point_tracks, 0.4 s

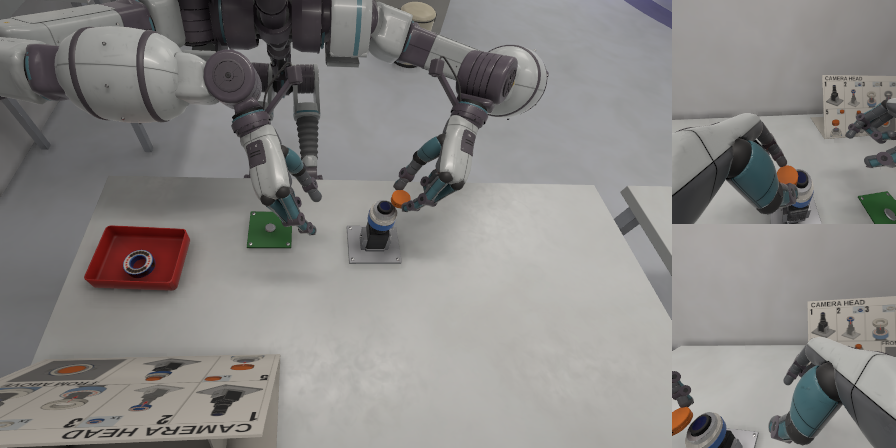R -45 -25 660, 52 55 65, -10 80 -59, 35, tips 21 20 153, 21 97 155, 8 54 93. L 138 -57 702, -60 53 59, -16 -81 56, 18, tips 24 -30 153, 23 -83 155, 9 -56 81. Camera 720, 8 -56 -83
0: (268.1, 166.6, 0.582)
1: (312.4, 197.9, 0.677)
2: (308.2, 221.3, 0.644)
3: (0.021, 0.020, 0.153)
4: (0.021, 0.097, 0.155)
5: (0.008, 0.054, 0.093)
10: (455.2, 154.0, 0.631)
11: (403.1, 186.4, 0.713)
12: (408.5, 201.5, 0.691)
13: (0.024, -0.030, 0.153)
14: (0.023, -0.083, 0.155)
15: (0.009, -0.056, 0.081)

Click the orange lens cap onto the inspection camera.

0: (267.8, 167.1, 0.582)
1: (312.2, 198.3, 0.677)
2: (307.9, 221.6, 0.644)
10: (438.9, 158.8, 0.632)
11: (389.7, 193.5, 0.710)
12: (392.7, 202.8, 0.697)
13: (0.024, -0.036, 0.152)
14: (0.023, -0.077, 0.154)
15: (0.009, -0.056, 0.080)
